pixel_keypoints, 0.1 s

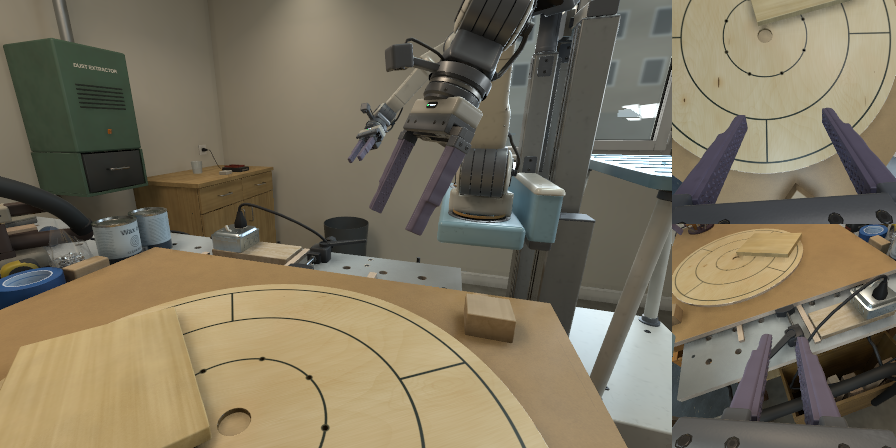R 61 -200 981, -43 70 -56, -76 6 65, 25. L 74 -15 399, -41 90 14, -36 -30 88, 80. Camera 1234, -1 -96 -29

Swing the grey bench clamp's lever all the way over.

R526382448517423462507425452 L562365426498491431532533412
